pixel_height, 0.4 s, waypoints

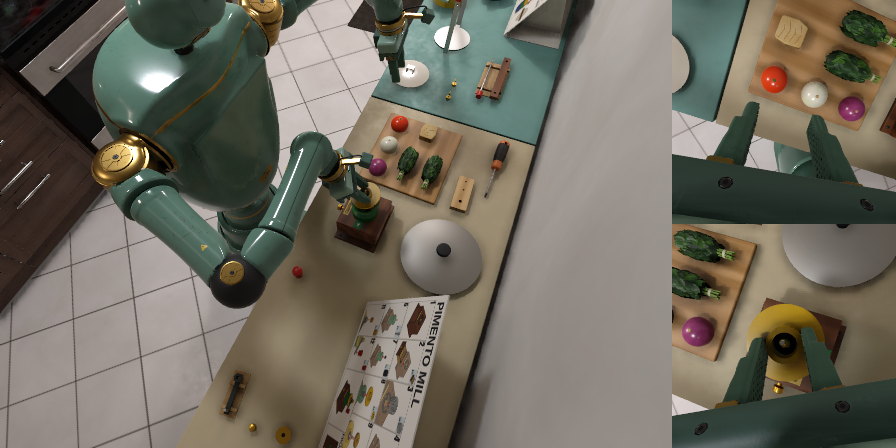R 27 770 457, 52 85 4, 9 0 -100, 33. L 128 702 787, 22 97 -7, -31 0 -95, 46. Base. Camera 940, -5 90 43, 100 5 0

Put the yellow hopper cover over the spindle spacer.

R362191169500500500490 L397069238 B500500500
